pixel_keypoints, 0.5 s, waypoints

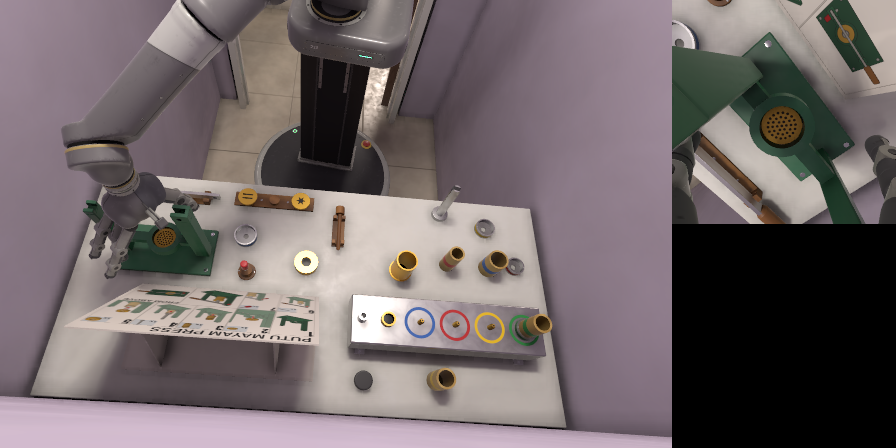R -392 10 884, -4 48 88, -70 61 -37, 152, tips 0 -90 176, 30 124 157, 0 88 178, -30 124 157. Base. Camera 1771, 8 -42 -90

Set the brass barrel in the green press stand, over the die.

R305407393356434402297493411t500518500i500500500m500477500r500500500 B500500500
